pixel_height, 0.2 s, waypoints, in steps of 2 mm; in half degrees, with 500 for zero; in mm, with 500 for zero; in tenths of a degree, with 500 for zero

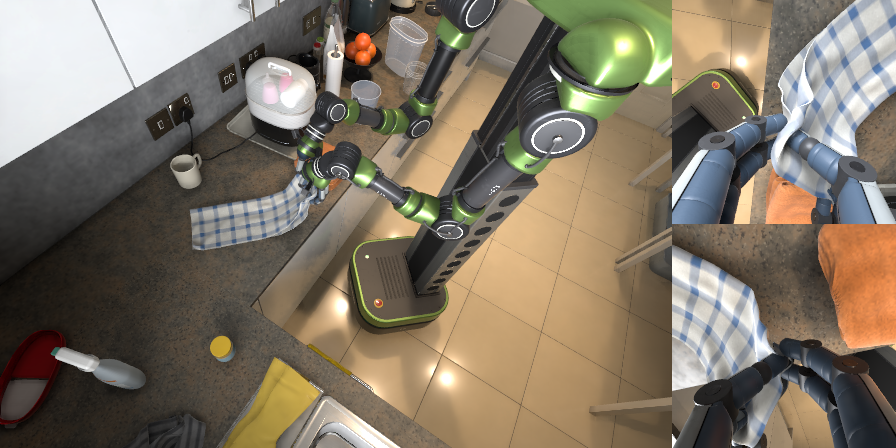R -21 853 738, -6 100 -6, 69 9 71, 0, tips 0 -5 144, 12 5 146, -12 2 146. L -1 854 642, -8 100 3, -87 -8 48, 0, tips 0 8 145, 12 -6 147, -12 -4 147. Base. Camera 1903, 7 84 54, 100 -9 0

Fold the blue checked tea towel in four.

R315159555501497501500t500526483i500478488m500479487 L320183555500503501501t500472482i500523487m500525486 B500499501
